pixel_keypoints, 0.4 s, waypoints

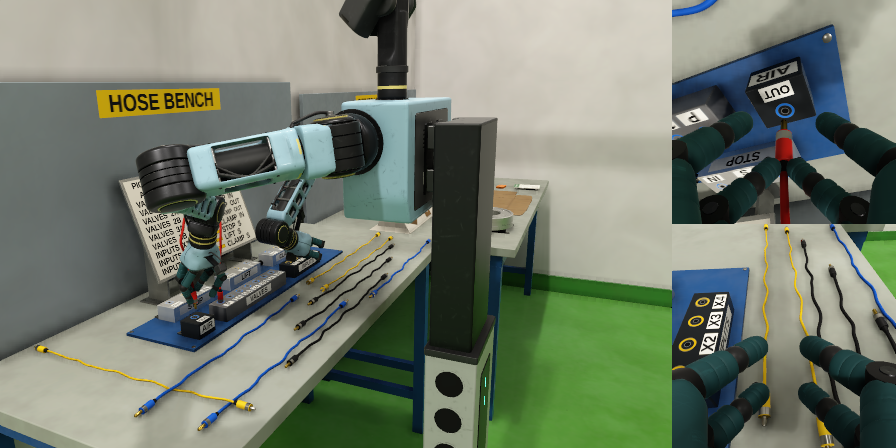R -67 79 1541, 44 26 86, 87 11 -48, 20, tips 19 -18 131, 19 18 131, -19 18 131, -19 -19 131. L -323 157 1224, -20 86 46, -72 19 -67, 41, tips 19 29 131, 19 -28 131, -19 -9 132, -19 10 132. Base. Camera 574, -2 -97 -25

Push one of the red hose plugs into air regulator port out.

R460532508472539511486542509t500500500i500500500m500501500r500500500 L367542504349612502374600506t500500500i500501500m500517492r500483492 B500500500
